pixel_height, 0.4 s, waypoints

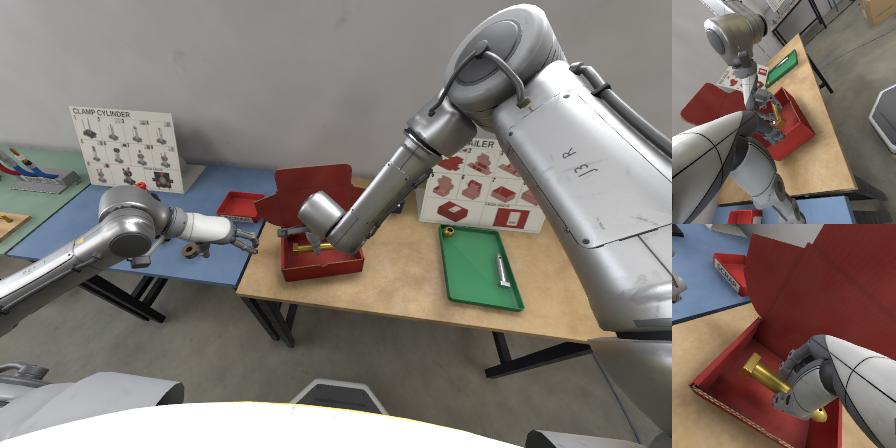R -55 578 392, 3 98 -18, -15 18 97, 18, tips 16 38 134, 26 72 135, 7 73 135, -11 47 60. L -273 518 337, -4 98 17, -97 0 -24, 104, tips 9 10 133, 25 -111 135, 7 -113 135, -11 -43 71. Base. Head 6 50. Camera 670, 0 77 64, 100 0 0

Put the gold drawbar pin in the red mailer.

R317256038501500501486t500526490i498487496m499487495r500499500 L230251152500500500500t500500500i500498500m500500500r500500500 B500500500 E500500
